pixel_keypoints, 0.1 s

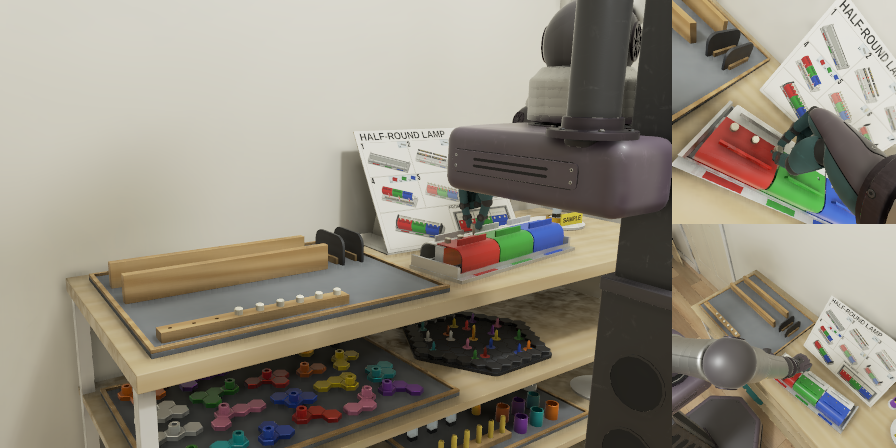R 289 -5 1289, -1 98 22, -64 -18 75, 2, tips 16 34 125, 16 57 126, 7 44 65, -10 42 57, -22 41 52. Base. Camera 369, 1 -98 -22

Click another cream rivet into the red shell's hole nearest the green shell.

R639410500639497502633494498t499509497i502491497r500500500l501499501
